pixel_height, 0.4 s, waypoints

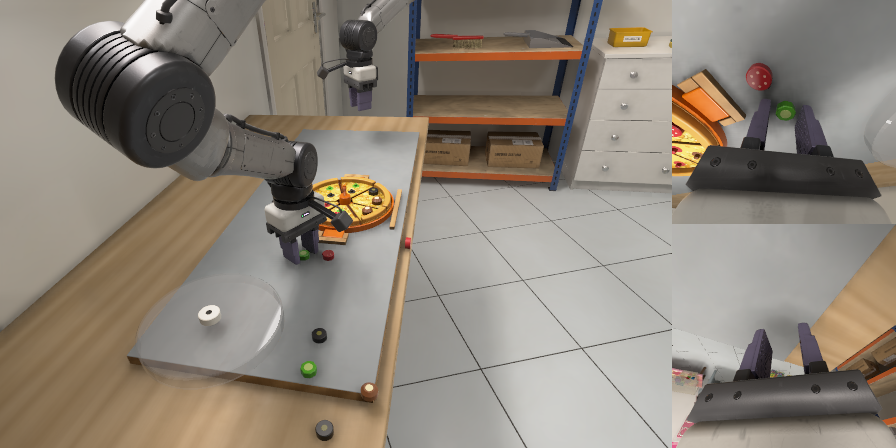R 45 368 1174, 0 100 0, -41 0 91, 35. L -94 463 637, 0 100 0, -73 0 -69, 33. Base. Camera 495, -3 54 84, 100 6 0

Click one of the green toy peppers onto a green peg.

R360102126 L300248032500500500479 B500500500
